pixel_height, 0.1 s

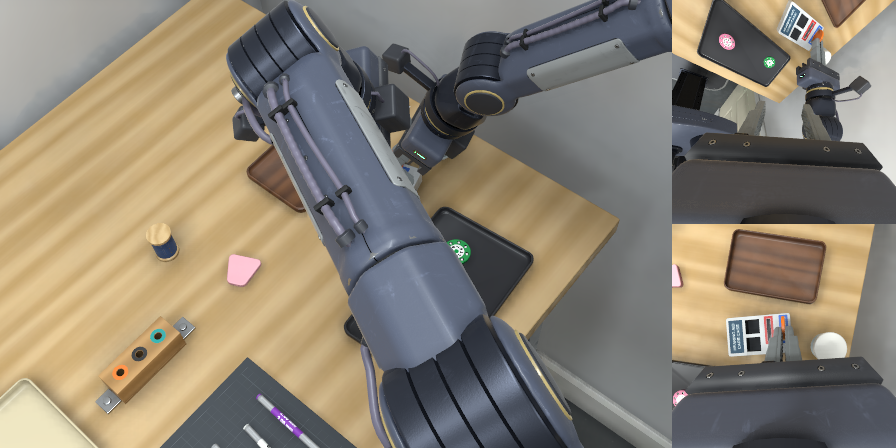R 0 867 667, -45 87 22, 45 0 90, 4. L 0 668 521, 38 89 27, 1 -29 96, 53. Camera 922, -8 84 54, 100 9 0

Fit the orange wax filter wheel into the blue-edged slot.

R399156051500500500496 L398148255500500500500
